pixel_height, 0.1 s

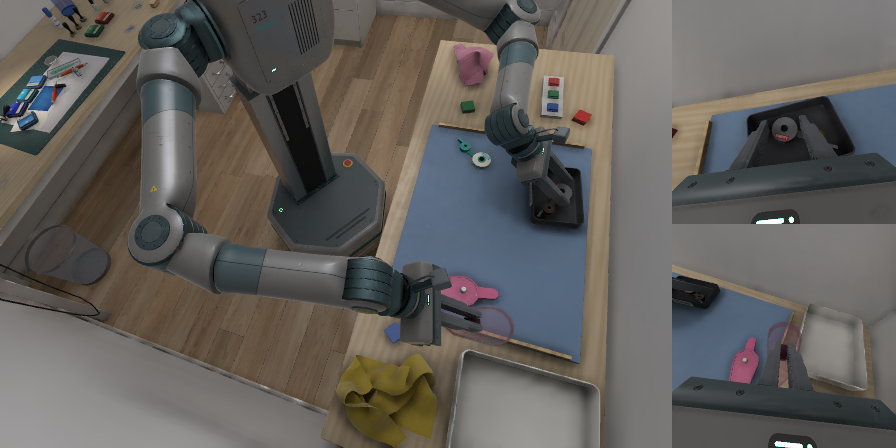R 154 695 131, 70 71 -8, -12 0 -99, 13. L 447 818 464, 66 71 -24, -34 0 -94, 57. Base. Camera 854, -13 89 44, 99 14 0

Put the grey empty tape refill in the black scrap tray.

R472320159500500500487 L566183057500500500500 B500500500
